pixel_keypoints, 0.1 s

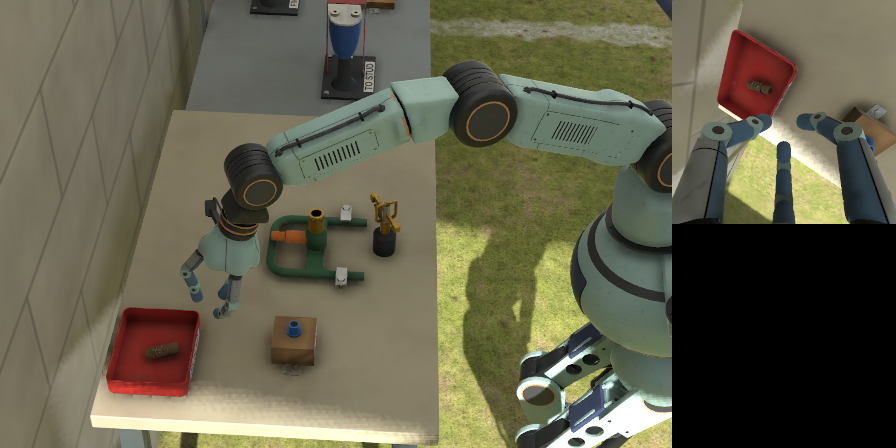R -193 119 1760, -29 75 60, 95 27 12, 34, tips 0 -25 146, 22 13 146, -22 12 146. Base. Camera 2265, 1 -73 -68

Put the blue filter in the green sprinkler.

R416523497391601503426612499t500500500i500500500m500500500 B500500500
